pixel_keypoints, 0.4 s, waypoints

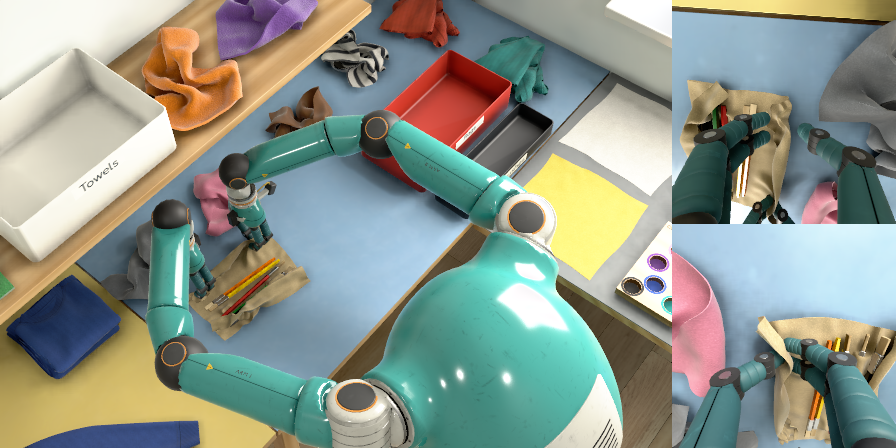R -182 35 1917, 7 60 80, 75 50 -44, 0, tips 0 -5 143, 12 6 144, -12 6 145. L -300 123 1834, 4 57 82, -76 -51 40, 30, tips 0 24 146, 12 -23 147, -12 -23 147. Base. Camera 1614, -4 -57 -82

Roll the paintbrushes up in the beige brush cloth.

Rt500508496i500492497m500492497 L348540502349576503368598502t500500500i500500500m500500500
